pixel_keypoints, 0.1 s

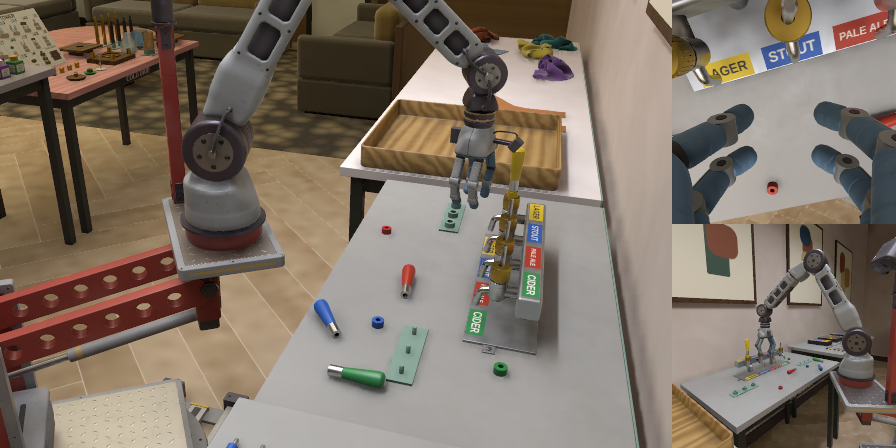R 274 -60 1353, -1 90 45, -51 38 -77, 43, tips 18 -29 147, 18 30 147, -18 30 147, -18 -30 147. Base. Camera 700, 2 -89 -45

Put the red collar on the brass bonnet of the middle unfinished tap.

R618372520613446519612463519t500500500i500500500m500500501r500500499 B500500500
